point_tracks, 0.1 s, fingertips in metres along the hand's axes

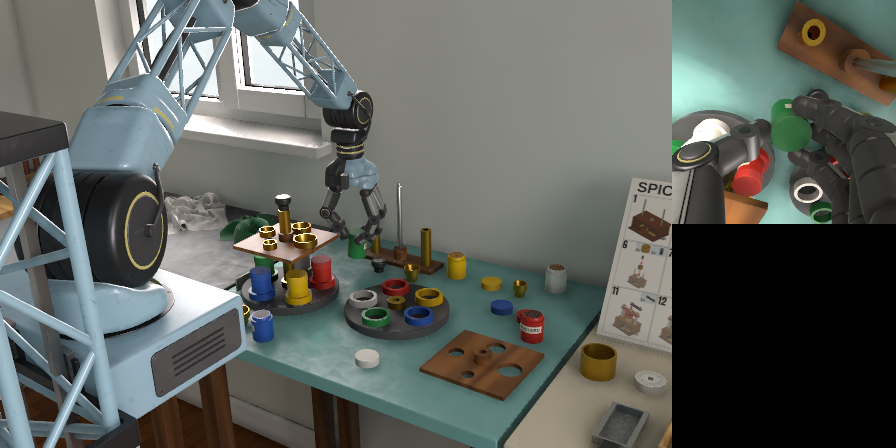R 41 17 1647, 6 93 36, 97 4 -26, 37, tips 0 -24 174, 30 16 175, 0 36 179, -30 16 175. Camera 713, -5 -93 -36
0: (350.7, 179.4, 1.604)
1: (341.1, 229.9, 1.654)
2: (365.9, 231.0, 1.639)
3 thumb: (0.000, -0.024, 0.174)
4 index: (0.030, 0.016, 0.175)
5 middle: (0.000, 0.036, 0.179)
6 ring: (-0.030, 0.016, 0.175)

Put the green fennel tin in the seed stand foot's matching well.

0: (360.9, 178.1, 1.580)
1: (353.6, 231.0, 1.620)
2: (372.7, 229.3, 1.624)
3 thumb: (0.000, -0.020, 0.173)
4 index: (0.030, 0.021, 0.176)
5 middle: (0.000, 0.020, 0.176)
6 ring: (-0.030, 0.021, 0.176)
